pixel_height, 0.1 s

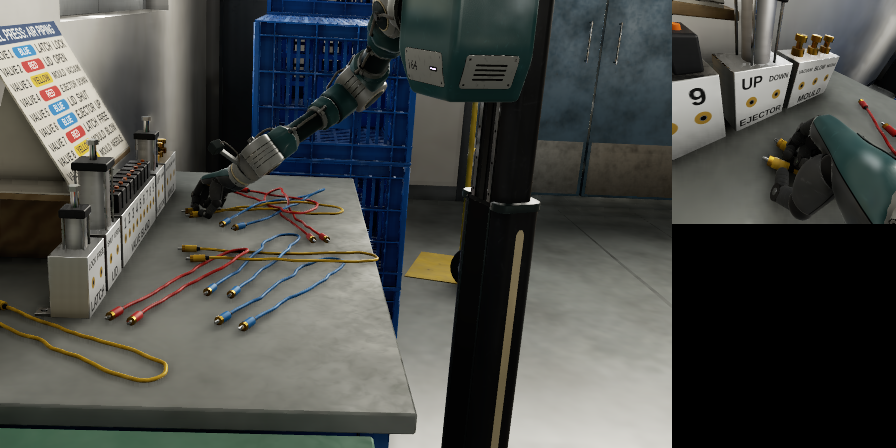R -289 489 1683, -42 89 -15, -53 -11 84, 3, tips 18 34 106, 19 60 107, 6 44 74, -10 40 67, -22 39 59. Base. Camera 492, 1 28 96, 100 -5 0

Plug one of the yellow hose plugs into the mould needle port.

R197216000499500499497t500503500i500496501m500500500r500500500l501500500 B500500500
